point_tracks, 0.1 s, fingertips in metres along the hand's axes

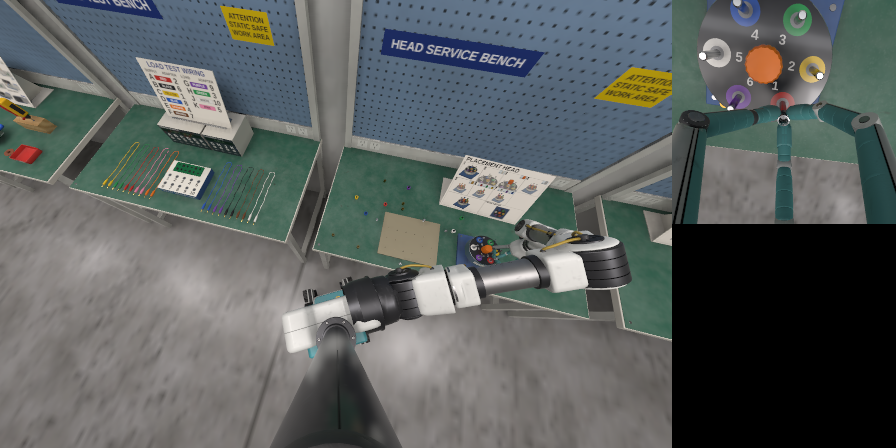R 754 160 1049, 4 36 93, 82 52 -24, 8, tips 0 -11 199, 9 5 199, -9 6 199. Base. Camera 1180, -1 -36 -93
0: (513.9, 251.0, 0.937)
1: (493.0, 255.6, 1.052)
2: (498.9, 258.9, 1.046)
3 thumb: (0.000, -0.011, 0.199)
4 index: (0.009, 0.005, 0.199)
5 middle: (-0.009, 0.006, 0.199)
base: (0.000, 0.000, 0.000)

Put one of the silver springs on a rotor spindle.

0: (512.5, 251.6, 0.946)
1: (492.7, 256.6, 1.060)
2: (496.9, 258.9, 1.055)
3 thumb: (0.000, -0.006, 0.198)
4 index: (0.001, 0.000, 0.196)
5 middle: (-0.001, 0.001, 0.196)
